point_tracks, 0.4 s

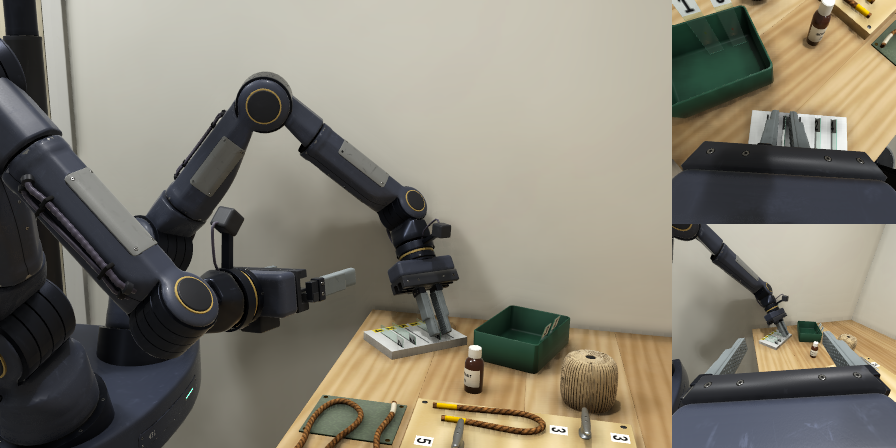R -37 65 891, 56 -11 82, 83 -1 -56, 110. L 176 177 1217, 25 91 -34, -90 9 -42, 14. Camera 472, 0 -98 -22
0: (242.1, 293.9, 0.792)
1: (265.5, 273.7, 0.928)
2: (349.4, 277.1, 0.855)
10: (417.9, 261.5, 1.257)
11: (429.6, 328.2, 1.210)
12: (446.4, 325.2, 1.224)

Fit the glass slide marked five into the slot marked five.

0: (242.0, 294.1, 0.793)
1: (265.5, 273.9, 0.928)
2: (349.4, 277.2, 0.855)
10: (417.7, 262.4, 1.257)
11: (433.2, 328.5, 1.213)
12: (443.0, 326.7, 1.221)
